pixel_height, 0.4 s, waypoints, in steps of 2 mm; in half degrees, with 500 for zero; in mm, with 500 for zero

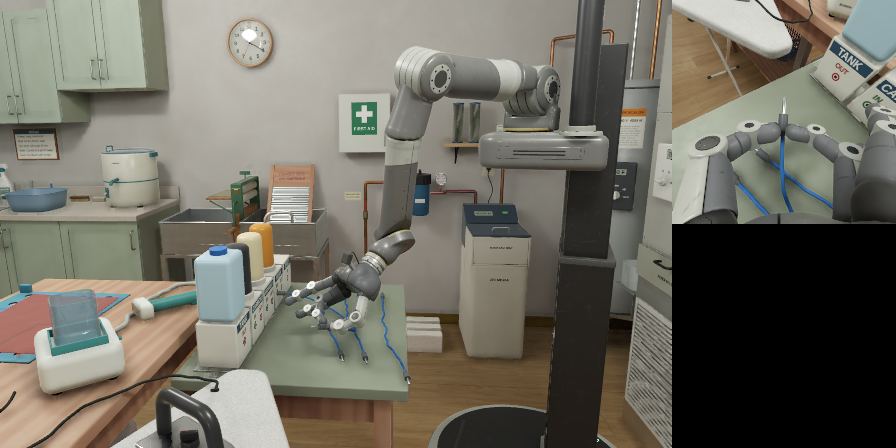R -34 470 1067, -62 61 -49, -68 -11 73, 5, tips 0 -17 158, 30 110 168, 0 12 161, -30 113 167. Camera 1276, 0 21 98, 100 2 0

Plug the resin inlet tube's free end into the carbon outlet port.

R323317404499533504495t500508495i500493504m500485492r500498501
